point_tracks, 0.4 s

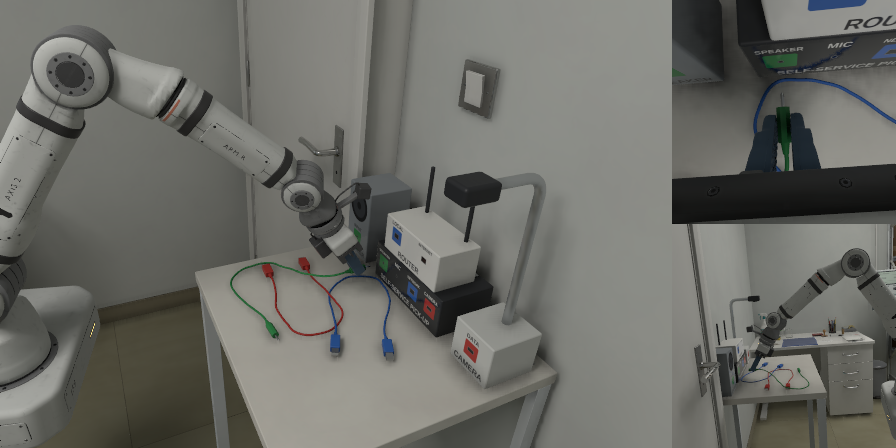R 39 83 994, 43 66 62, 43 45 -78, 11. Camera 605, 4 -87 -48
0: (328.2, 225.0, 0.920)
1: (350.9, 260.8, 1.007)
2: (358.3, 269.1, 0.982)

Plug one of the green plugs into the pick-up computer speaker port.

0: (339.6, 222.8, 0.928)
1: (362.7, 259.9, 1.010)
2: (367.5, 265.1, 0.995)
